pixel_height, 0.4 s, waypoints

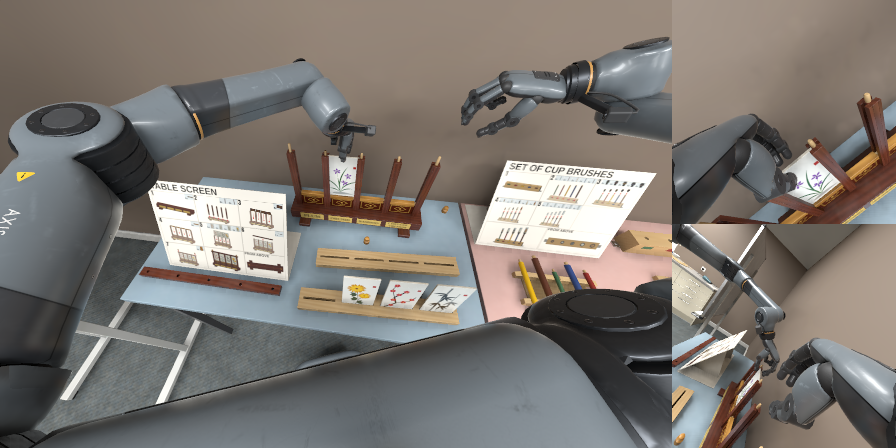R 300 270 450, -47 87 14, -83 -49 27, 31, tips 17 23 124, 26 70 124, 6 70 124, -13 40 67. L 24 413 539, 2 100 5, -20 6 -98, 19, tips 17 -29 123, 25 -65 124, 6 -64 125, -13 -40 66. Base. Head -12 55. Camera 723, 0 82 57, 100 0 0

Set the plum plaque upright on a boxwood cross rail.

R475123453500500500500t500500500i500500500r500500500 L355164319500500500508t500504500i500496500m500496499r500500499 B500500500
